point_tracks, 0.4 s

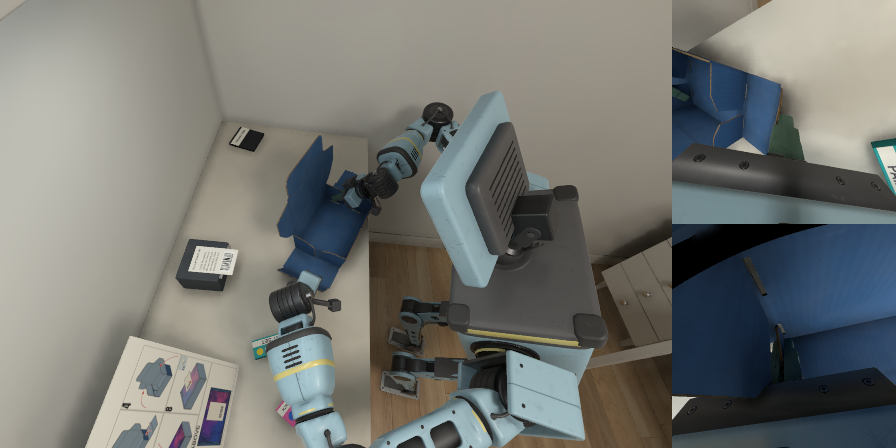R 0 -94 1058, -66 12 74, -44 73 -52, 3. L -67 181 845, 13 9 99, -42 91 -3, 0. Base. Camera 863, 11 -54 -83
0: (360.4, 188.5, 0.969)
1: (336.5, 193.4, 1.064)
2: (333.6, 197.9, 1.052)
10: (300.1, 295.4, 0.726)
11: (309.0, 292.5, 0.845)
12: (312.1, 285.8, 0.845)
base: (0.000, 0.000, 0.000)

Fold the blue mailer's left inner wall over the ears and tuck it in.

0: (360.3, 190.0, 0.974)
1: (336.0, 194.9, 1.067)
2: (333.5, 198.9, 1.056)
10: (302.0, 290.4, 0.745)
11: (312.1, 289.2, 0.868)
12: (321.5, 265.7, 0.855)
